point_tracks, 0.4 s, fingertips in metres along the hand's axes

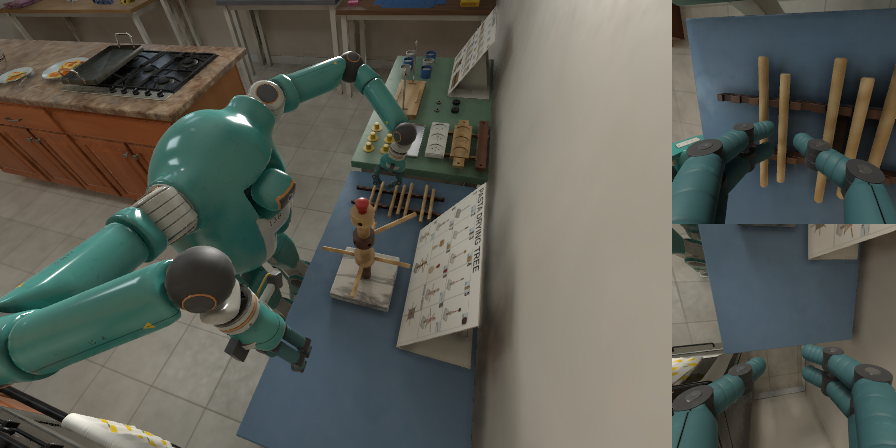R -86 213 516, 27 65 71, 91 7 -41, 34, tips 0 -26 146, 12 25 146, -12 25 147. L 180 -149 1184, -16 57 80, 94 34 -5, 17, tips 0 18 145, 12 -17 146, -12 -17 147. Base. Camera 902, -10 -63 -77
0: (248.5, 321.7, 0.431)
1: (269.1, 349.3, 0.527)
2: (296.8, 357.0, 0.505)
3 thumb: (0.000, -0.026, 0.146)
4 index: (0.012, 0.025, 0.146)
5 middle: (-0.012, 0.025, 0.147)
10: (392.9, 159.9, 1.087)
11: (387.8, 185.1, 1.183)
12: (378.3, 181.7, 1.185)
13 thumb: (0.000, 0.018, 0.145)
14 index: (0.012, -0.017, 0.146)
15 middle: (-0.012, -0.017, 0.147)
base: (0.000, 0.000, 0.000)

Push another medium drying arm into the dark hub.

0: (248.7, 321.7, 0.431)
1: (269.3, 349.3, 0.527)
2: (296.8, 356.9, 0.505)
4 index: (0.012, 0.024, 0.146)
5 middle: (-0.012, 0.024, 0.147)
10: (389.7, 166.2, 1.107)
11: (384.6, 190.1, 1.203)
12: (376.7, 187.4, 1.205)
13 thumb: (0.000, 0.015, 0.145)
14 index: (0.012, -0.016, 0.146)
15 middle: (-0.012, -0.014, 0.147)
